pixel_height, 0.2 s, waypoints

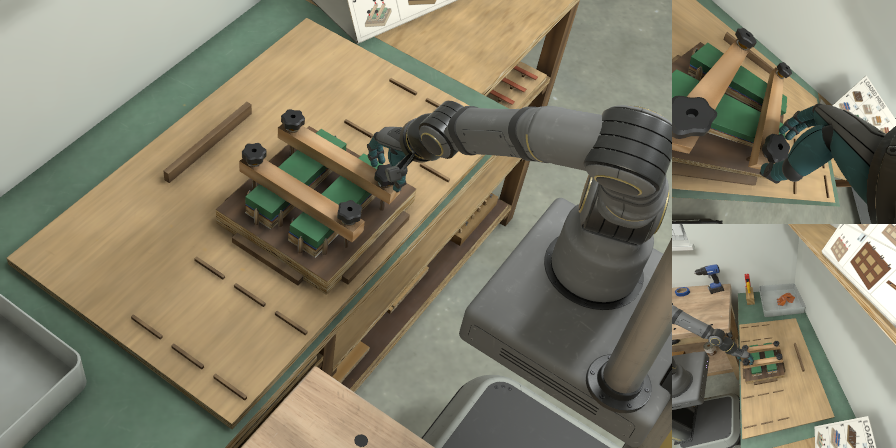R 152 1180 1067, 0 100 0, -50 0 87, 49, tips 13 9 104, 18 70 105, 3 70 105. Base. Camera 1326, 5 78 63, 100 -6 0

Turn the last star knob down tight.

R386172144500478500501t500500500i501500500m500501500 B500500500
